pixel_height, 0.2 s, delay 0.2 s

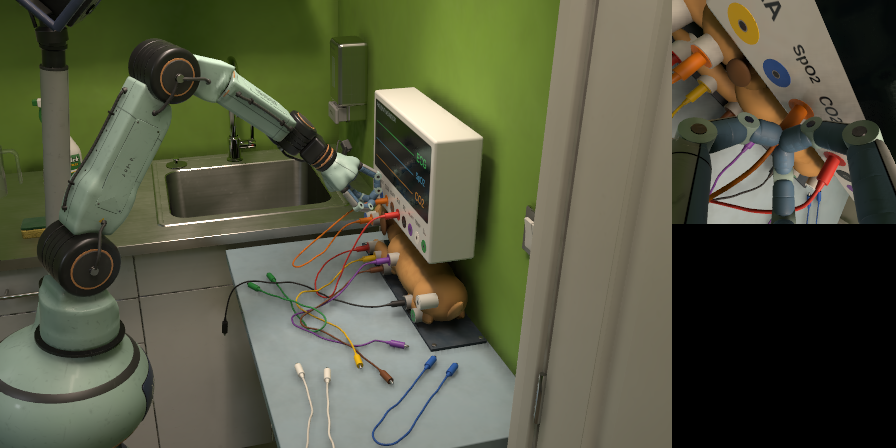R 84 683 1565, 71 70 12, 50 -37 -79, 1, tips 0 -11 132, 3 2 129, -10 5 133. Camera 887, 0 43 90, 100 1 0

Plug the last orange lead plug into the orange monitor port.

R374202202500500500499t500512494i493495494m516492488
